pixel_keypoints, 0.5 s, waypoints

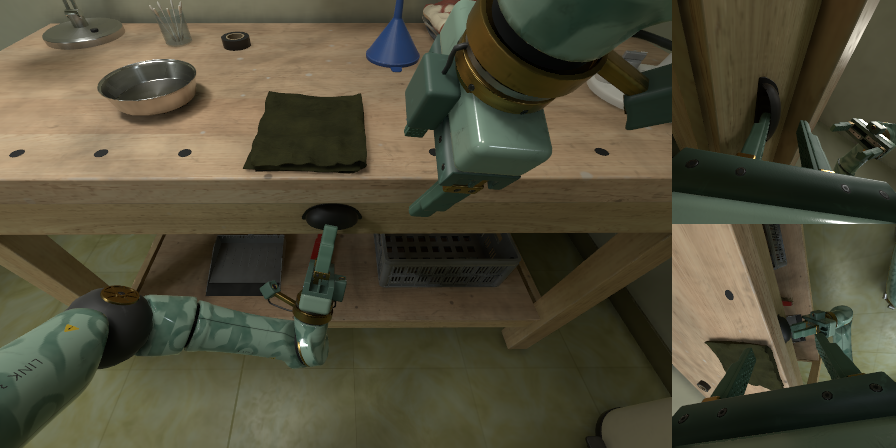R 83 -57 288, -14 28 95, -1 96 -28, 77. L -10 10 480, 21 -96 -19, 0 19 -98, 35. Base. Head 0 50. Camera 1140, 0 -64 -77

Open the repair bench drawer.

R668271489580348494586482494 L479619478494524476494512468 B500500500
